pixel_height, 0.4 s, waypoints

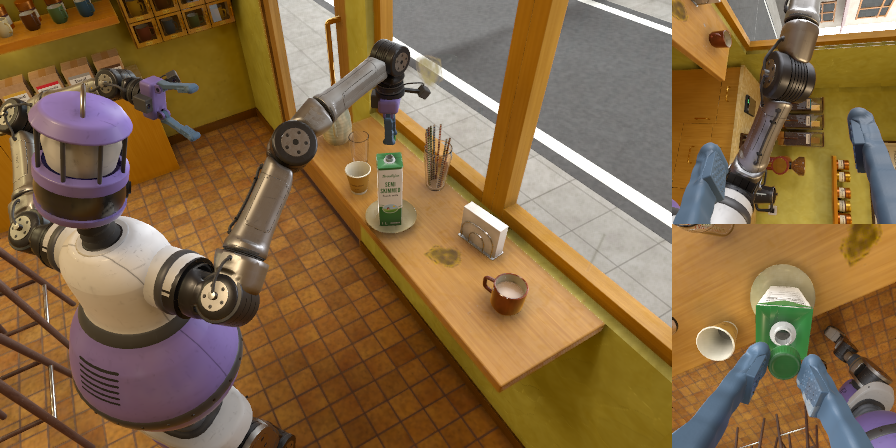R 79 704 1007, 0 100 0, -20 0 -98, 25. L -364 528 891, 89 17 -43, 24 -97 10, 100. Camera 1013, -6 71 70, 100 9 0

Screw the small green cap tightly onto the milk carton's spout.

R388145274500500500494
